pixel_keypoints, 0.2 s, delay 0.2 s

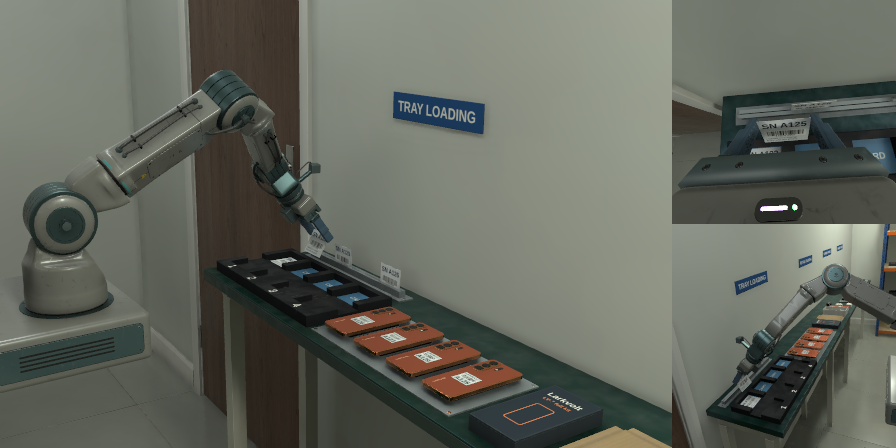R -42 22 2007, 50 70 50, 52 21 -82, 75. Base. Camera 618, 0 -97 -25

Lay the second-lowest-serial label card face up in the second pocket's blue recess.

R466453488471513480489524483 B500500500
